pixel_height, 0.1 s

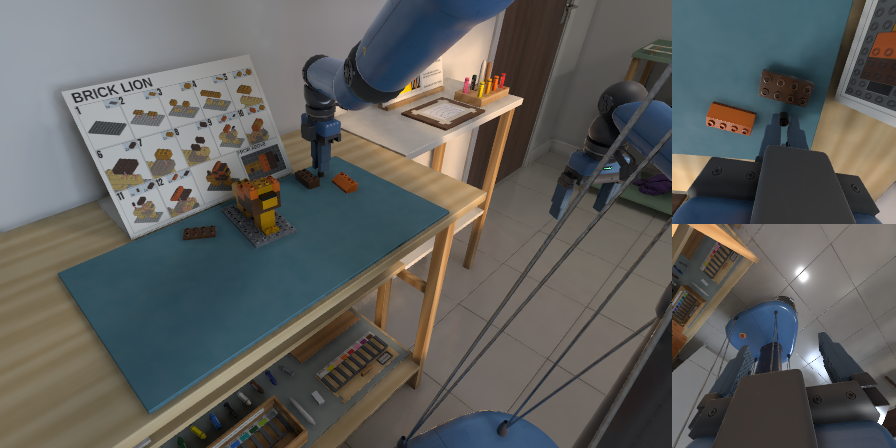R 510 479 737, 0 100 0, 98 0 21, 94. L -28 499 951, 0 100 0, -63 0 77, 13. Camera 539, 1 58 81, 100 -2 0

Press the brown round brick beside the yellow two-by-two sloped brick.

R578208060 L320164040500500500487
